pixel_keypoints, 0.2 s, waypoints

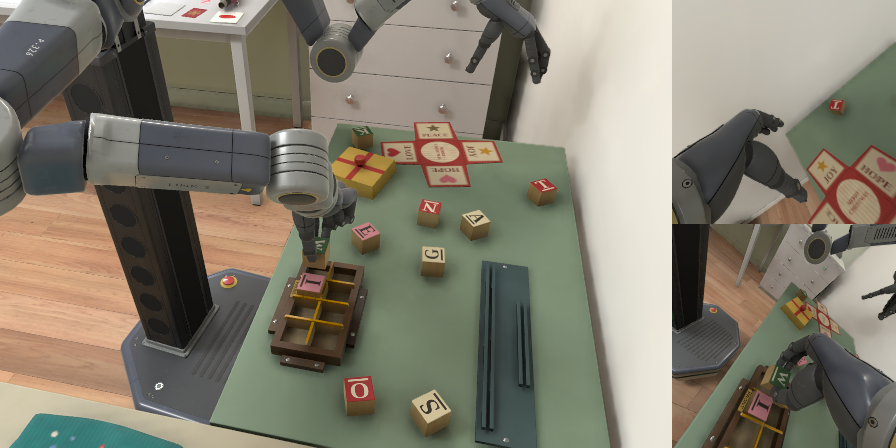R -29 26 820, 1 76 64, 22 -63 75, 30, tips 15 23 125, 24 68 126, 6 68 126, -10 41 59, -21 40 54. L 304 -276 1027, 0 76 65, -95 -21 25, 96, tips 15 12 123, 21 -106 124, 4 -106 125, -13 -107 122, -28 -104 102. Base. Camera 626, -1 -76 -65

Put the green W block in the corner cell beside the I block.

R476426503476539510481515496t501507499i500497500m500498500r500500500l500500500 L679171500634265500699278500 B500500500
